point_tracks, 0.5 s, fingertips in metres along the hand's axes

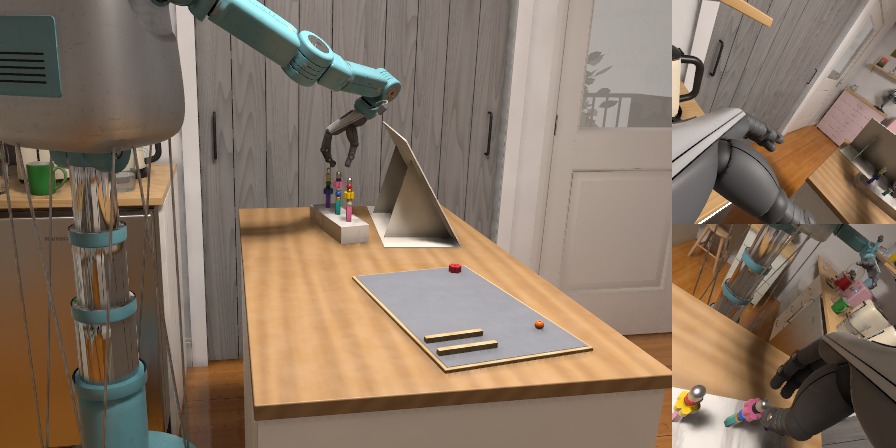R 11 -162 1617, -2 96 26, -100 -4 9, 22, tips 15 28 124, 24 65 125, 7 66 125. L -679 -326 1745, 84 47 -26, -36 12 -93, 96, tips 15 12 123, 21 -106 124, 4 -106 125. Base. Camera 463, 2 -96 -27
0: (340.2, 114.1, 1.585)
1: (347.4, 161.0, 1.615)
2: (331.2, 160.5, 1.619)
3 thumb: (0.015, 0.028, 0.124)
4 index: (0.024, 0.065, 0.125)
5 middle: (0.007, 0.066, 0.125)
10: (61.8, 89.1, 1.776)
11: (77.6, 105.9, 1.692)
12: (107.2, 107.9, 1.799)
13 thumb: (0.015, 0.012, 0.123)
14 index: (0.021, -0.106, 0.124)
15 middle: (0.004, -0.106, 0.125)
base: (0.000, 0.000, 0.000)

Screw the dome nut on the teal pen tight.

0: (340.3, 120.6, 1.588)
1: (347.8, 167.2, 1.619)
2: (331.7, 166.8, 1.622)
